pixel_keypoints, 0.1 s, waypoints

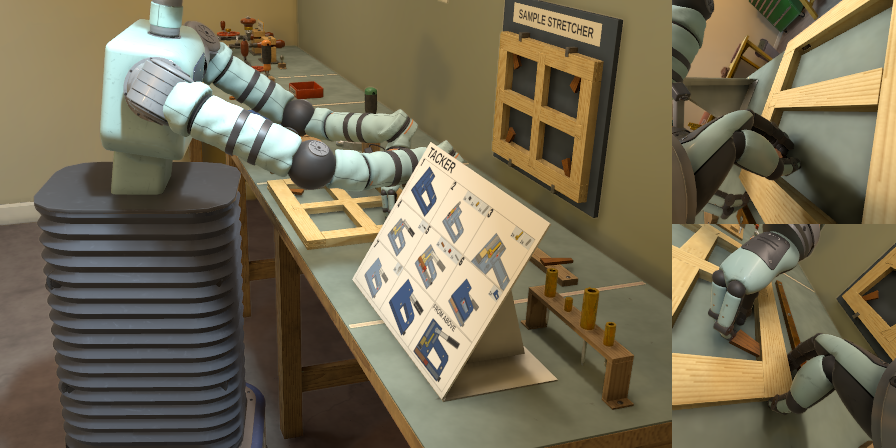R 206 0 1801, -15 90 41, 35 -34 87, 41, tips 4 15 104, 12 72 105, 3 63 105. L 129 -17 1857, 14 93 33, 26 -36 90, 13, tips 13 -27 104, 18 -52 105, 5 -53 106. Base. Camera 693, 0 -93 -37

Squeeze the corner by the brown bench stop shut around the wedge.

R603423500590504505594494496t510521496i505480498m501495499 L550411500558482502554492498t500500500i500500501m496498501 B500500500
